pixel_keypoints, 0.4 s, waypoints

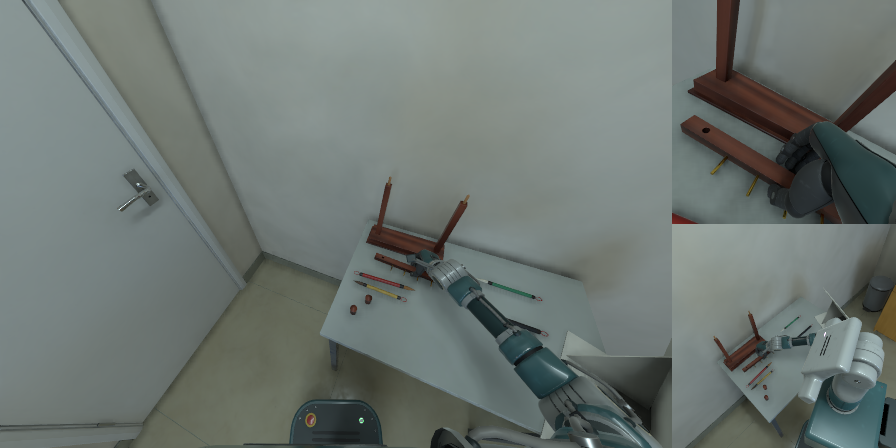R 286 164 821, -22 55 81, 36 -72 59, 27, tips 16 26 124, 21 67 126, 4 68 125, -12 70 121, -28 70 109. Base. Camera 745, 0 -66 -75

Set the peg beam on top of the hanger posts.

R595545501575572504577560497t500500500i500493500m500493500r500494500l500492500 B500500500
